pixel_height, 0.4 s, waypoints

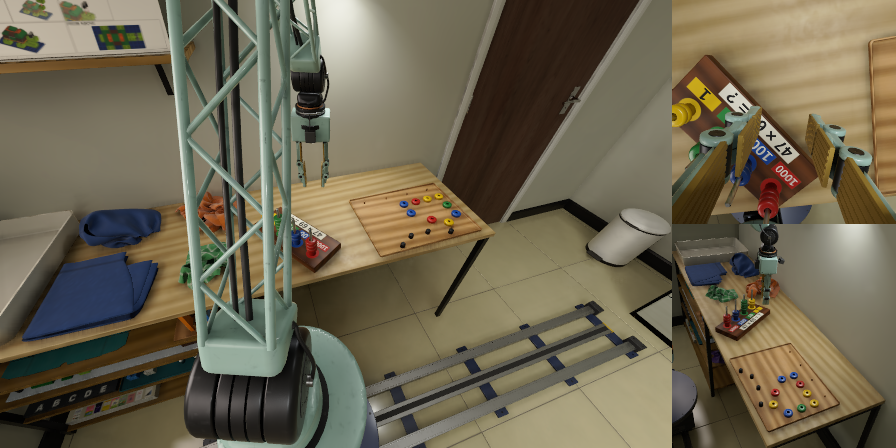R -82 513 770, -2 100 -1, 100 2 1, 54. Base. Head -108 44. Camera 727, 0 69 72, 100 0 0

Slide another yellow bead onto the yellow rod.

R355178185501520497500
